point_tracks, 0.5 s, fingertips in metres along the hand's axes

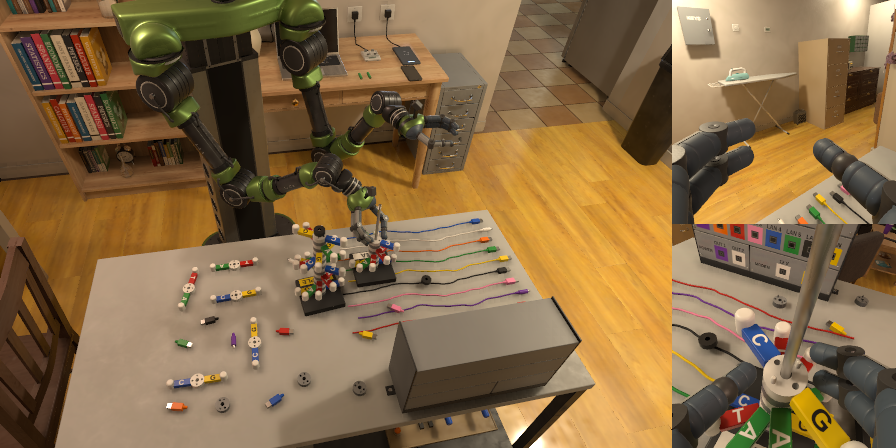R 113 36 1270, 35 92 -19, -82 21 -53, 40, tips 0 -29 146, 12 27 147, -12 29 147. L 333 -255 1289, 92 31 -24, -39 75 -54, 43, tips 0 31 145, 12 -30 146, -12 -30 146. Base. Camera 1837, 2 -70 -72
0: (359.4, 197.6, 1.292)
1: (382.6, 233.4, 1.286)
2: (366.1, 238.1, 1.254)
3 thumb: (0.000, -0.029, 0.146)
4 index: (0.012, 0.027, 0.147)
5 middle: (-0.012, 0.029, 0.147)
10: (410.0, 124.7, 1.317)
11: (447.1, 142.2, 1.271)
12: (452.5, 128.3, 1.306)
13 thumb: (0.000, 0.031, 0.145)
14 index: (0.012, -0.030, 0.146)
15 middle: (-0.012, -0.030, 0.146)
base: (0.000, 0.000, 0.000)

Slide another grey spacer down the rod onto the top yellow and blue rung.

0: (350.6, 177.8, 1.290)
1: (374.2, 213.4, 1.285)
2: (356.6, 217.8, 1.251)
3 thumb: (0.000, -0.030, 0.146)
4 index: (0.012, 0.030, 0.147)
5 middle: (-0.012, 0.030, 0.147)
10: (410.0, 124.7, 1.318)
11: (447.0, 142.2, 1.271)
12: (452.5, 128.2, 1.306)
14 index: (0.012, -0.029, 0.146)
15 middle: (-0.012, -0.029, 0.146)
